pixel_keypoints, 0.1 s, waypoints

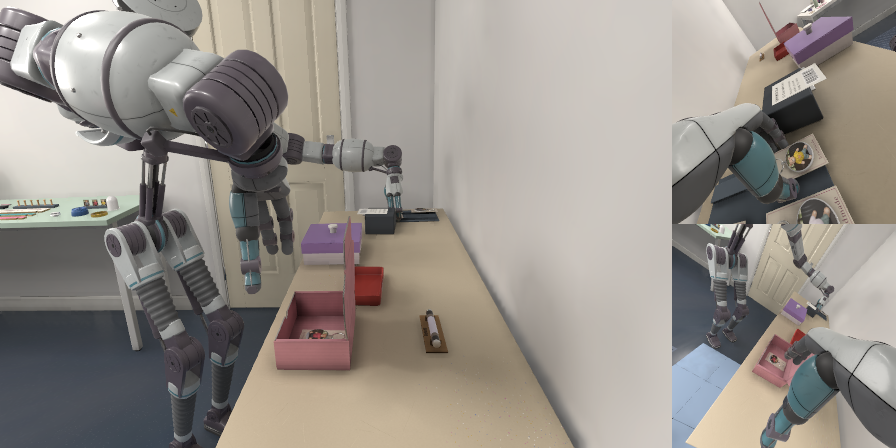R -101 53 625, 6 96 28, 9 -29 95, 119, tips 21 -14 152, 30 130 154, 6 130 155. L 236 -38 1784, 5 96 28, -3 -28 96, 55, tips 22 -18 153, 30 -92 154, 6 -94 154. Base. Camera 1295, -6 -96 -29

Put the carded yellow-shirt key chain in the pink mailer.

R421432500417582500441529500t500500500i500500500m500500500 L555437498554477494556482501t500493500i500502500m500502500 B500500500
